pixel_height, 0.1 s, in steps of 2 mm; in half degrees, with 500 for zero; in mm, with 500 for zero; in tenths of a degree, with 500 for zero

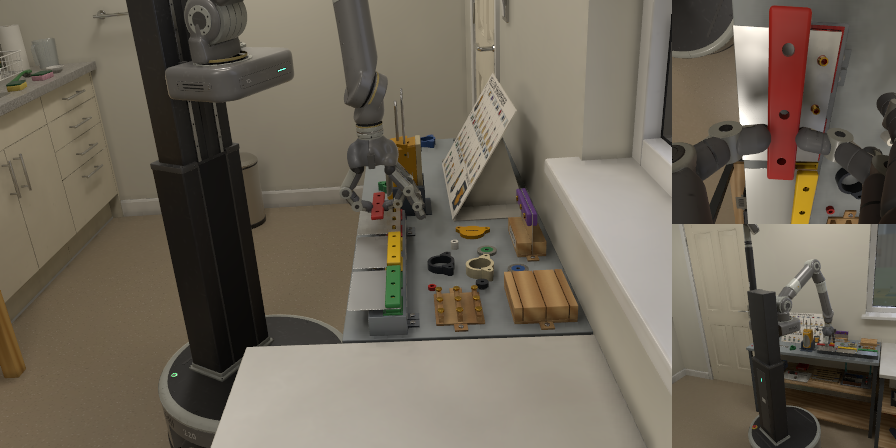R 39 604 1474, 3 100 -1, 100 -3 -8, 21, tips 0 -24 157, 30 95 176, 0 20 159, -30 95 176. Base. Camera 1457, -4 39 92, 100 10 0

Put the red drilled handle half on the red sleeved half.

R379209426500500500486t500520488i500500500m500468479r500501500 B500500500
